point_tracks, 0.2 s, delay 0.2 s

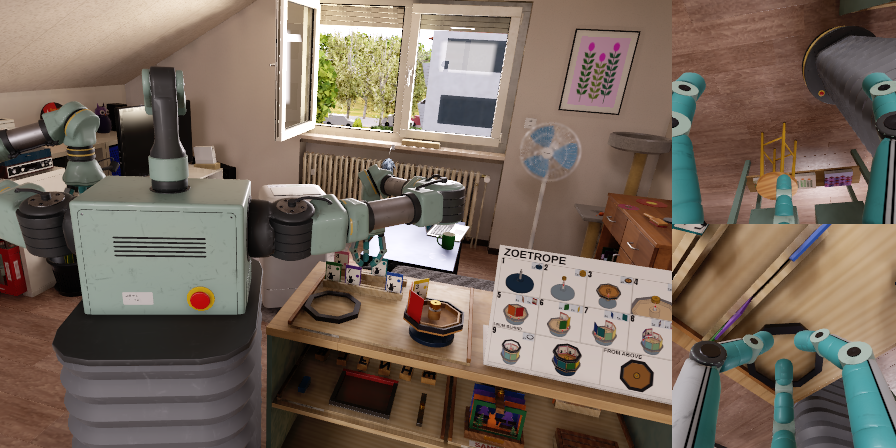R 89 105 1375, -5 94 34, 2 34 -94, 23, tips 0 -20 147, 17 10 147, -17 10 147. L -616 -15 1179, -6 94 34, 99 2 11, 142, tips 0 82 147, 71 -41 147, -71 -41 147. Base. Camera 1588, 6 -94 -34
0: (368.8, 220.3, 1.335)
1: (365.0, 256.1, 1.395)
2: (366.2, 262.2, 1.355)
3: (0.000, -0.020, 0.147)
4: (0.017, 0.010, 0.147)
5: (-0.017, 0.010, 0.147)
10: (82.6, 170.0, 1.138)
11: (122.5, 217.6, 1.188)
12: (54.4, 216.1, 1.170)
13: (0.000, 0.082, 0.147)
14: (0.071, -0.041, 0.147)
15: (-0.071, -0.041, 0.147)
base: (0.000, 0.000, 0.000)

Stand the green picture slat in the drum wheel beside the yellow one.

0: (337.7, 218.2, 1.403)
1: (337.0, 252.4, 1.464)
2: (333.4, 257.8, 1.424)
10: (82.4, 170.0, 1.138)
11: (122.3, 217.5, 1.188)
12: (54.2, 216.2, 1.170)
